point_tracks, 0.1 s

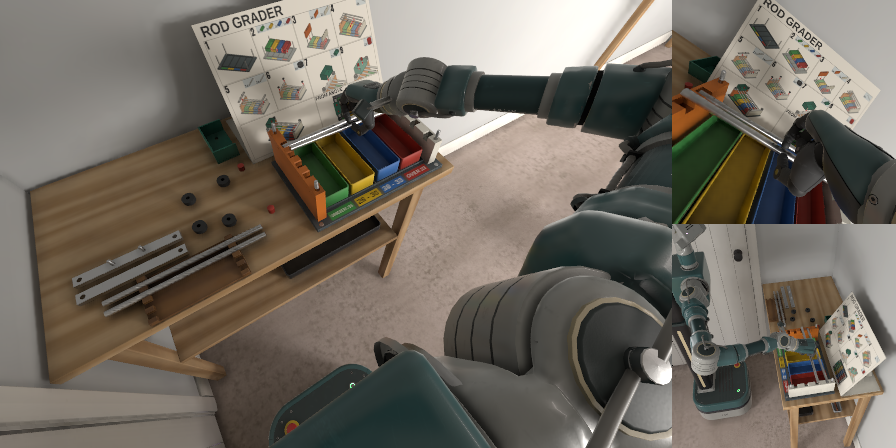R 34 -225 674, -20 37 91, -52 -82 23, 2, tips 17 34 107, 19 56 108, 7 45 63, -10 43 56, -22 42 51. Base. Head -32 59. Camera 565, 0 -52 -85
0: (365.4, 81.6, 0.565)
1: (352.5, 127.7, 0.672)
2: (347.4, 120.6, 0.677)
3: (0.017, 0.034, 0.107)
4: (0.019, 0.056, 0.108)
5: (0.007, 0.045, 0.063)
6: (-0.010, 0.043, 0.056)
7: (-0.022, 0.042, 0.051)
base: (0.000, 0.000, 0.000)
head: (-0.559, 1.022)

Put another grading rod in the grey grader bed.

0: (364.6, 87.7, 0.576)
1: (352.2, 131.7, 0.683)
2: (347.6, 125.2, 0.687)
3: (0.018, 0.039, 0.105)
4: (0.020, 0.051, 0.105)
7: (-0.021, 0.041, 0.052)
